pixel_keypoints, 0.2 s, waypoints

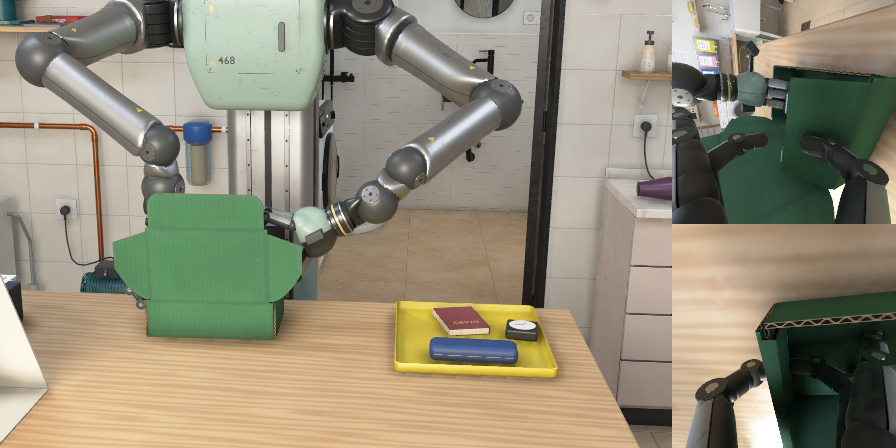R -326 163 1661, -7 98 18, 100 8 -5, 4, tips 0 -11 128, 23 91 138, 0 11 130, -23 82 144. L -138 59 1617, -90 42 15, 44 87 21, 32, tips 0 26 129, 23 -101 131, 0 -24 131, -23 -102 129. Base. Camera 595, 1 -97 -25

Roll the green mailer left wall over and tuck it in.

R331549504319639506328641507t500512491i500498502m500479486r500497501 L482508500429569500415529500t500500500i500498498m500500500r500500500
